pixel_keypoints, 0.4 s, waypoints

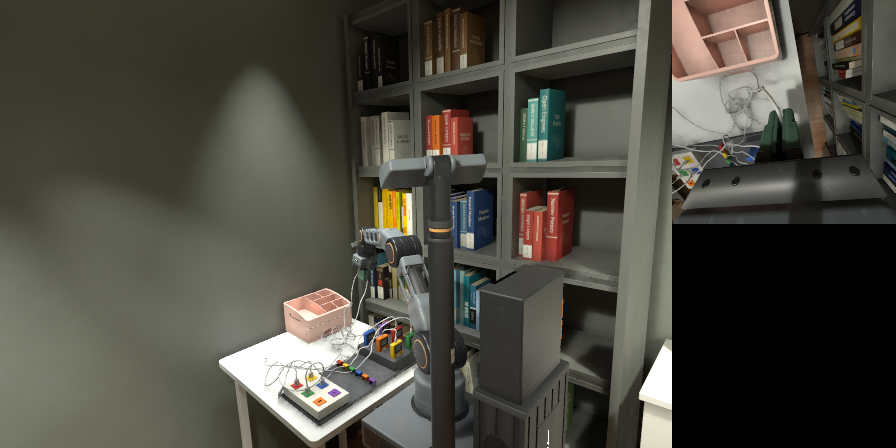R 112 219 1611, -10 92 39, 79 -17 59, 3. Base. Camera 762, -6 -98 -18

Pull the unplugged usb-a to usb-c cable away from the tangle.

R529534498522570507524569502 B500500500
